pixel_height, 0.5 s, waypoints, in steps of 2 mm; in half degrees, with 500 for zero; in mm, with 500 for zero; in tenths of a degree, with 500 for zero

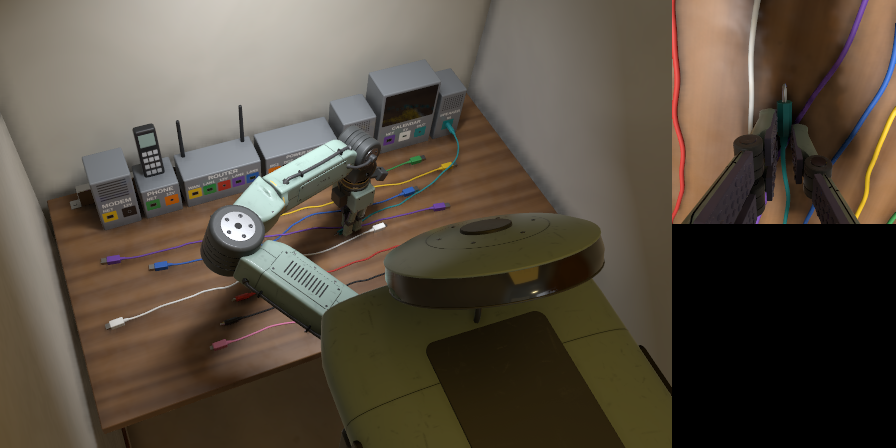R 102 1300 1003, 0 100 0, -58 0 82, 10. Base. Camera 2123, 4 79 61, 100 -6 0

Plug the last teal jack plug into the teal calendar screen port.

R343222417500500500490 B500500500
